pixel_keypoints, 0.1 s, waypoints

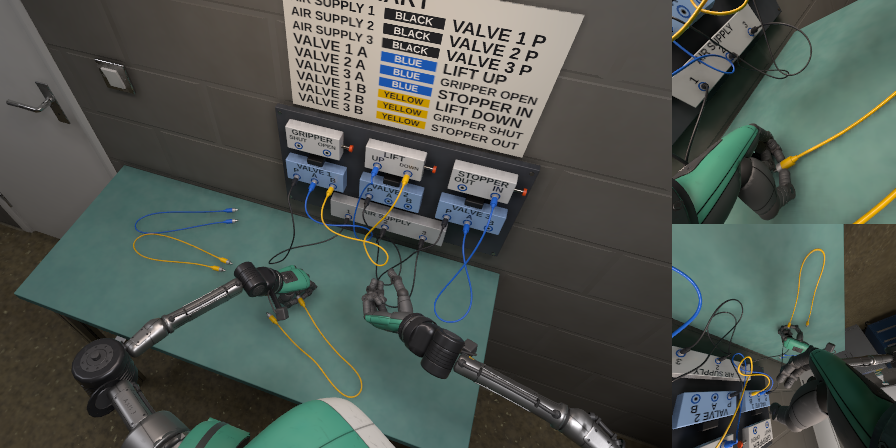R 99 116 956, -14 -80 58, -58 54 61, 29, tips 15 25 125, 24 69 125, 6 69 126, -10 40 66, -21 39 59. L -96 200 1232, 0 59 81, -82 46 -34, 1, tips 17 -34 105, 18 -58 106, 6 -43 73, -10 -41 65, -21 -39 59. Base. Camera 1104, -1 -59 -80

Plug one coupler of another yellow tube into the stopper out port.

R560666500554576502541589498t500501500i500499500m500501500r500501498l500501498 L460576497460612498465609496t501492497i501507497m500500496r500500495l501500497 B500500500
